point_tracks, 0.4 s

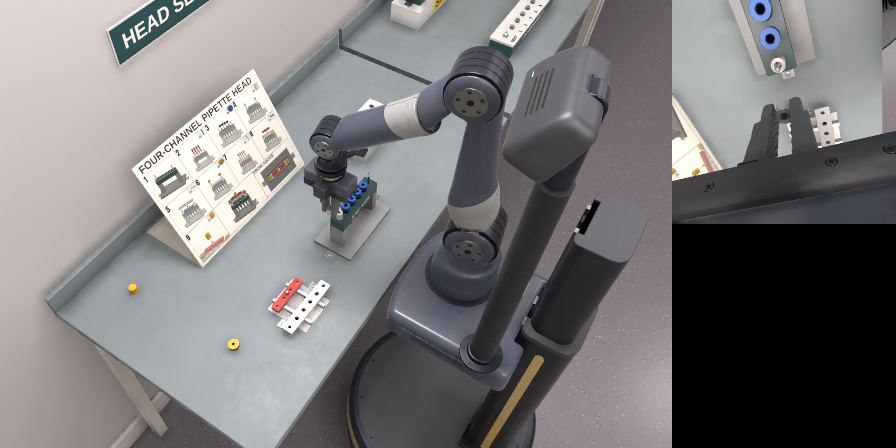R -13 -36 1398, -1 61 79, 84 44 -33, 14. Base. Camera 1262, 1 -61 -79
0: (329.6, 171.5, 1.302)
1: (323.1, 203.8, 1.403)
2: (335.6, 210.3, 1.392)
base: (0.000, 0.000, 0.000)

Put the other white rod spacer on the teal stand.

0: (354.7, 139.8, 1.339)
1: (347.5, 173.6, 1.440)
2: (358.6, 179.0, 1.430)
